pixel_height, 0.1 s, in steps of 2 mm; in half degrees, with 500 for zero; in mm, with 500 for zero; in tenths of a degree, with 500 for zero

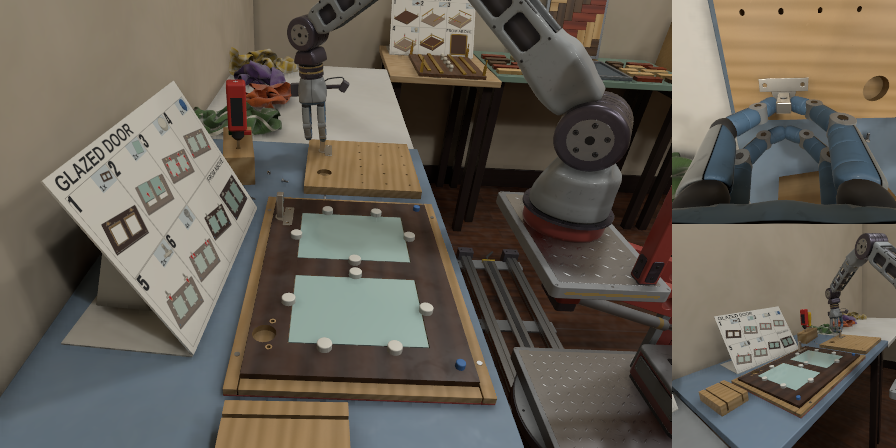R -26 473 1197, 10 99 0, 0 0 -100, 10, tips 18 -13 146, 18 13 146, -18 6 143, -18 -4 143. Base. Camera 1356, 3 53 85, 100 -5 0

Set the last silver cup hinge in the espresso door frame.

R315131446500500500490t500519490i500472485m500480489r500519489 B500500500
